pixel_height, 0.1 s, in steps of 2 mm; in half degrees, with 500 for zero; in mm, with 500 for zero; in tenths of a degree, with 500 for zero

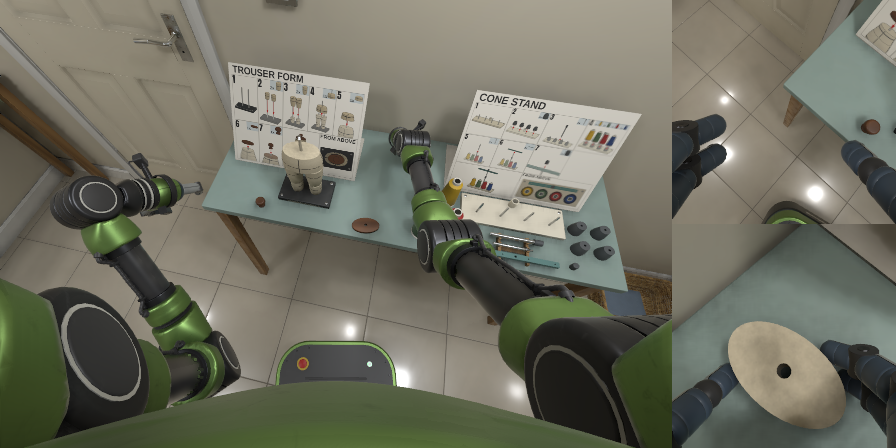R 255 808 690, 42 84 34, 63 0 -78, 62, tips 0 -40 145, 12 34 147, -12 45 147. L -375 603 376, -21 87 45, 91 1 42, 82, tips 0 50 145, 12 -49 146, -12 -49 147. Base. Camera 1595, 0 89 46, 100 0 0

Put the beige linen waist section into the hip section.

R410149401500500500485t500508499i500493499m500494500 L175198496500500500501t500500500i500500500m500500500 B500500500
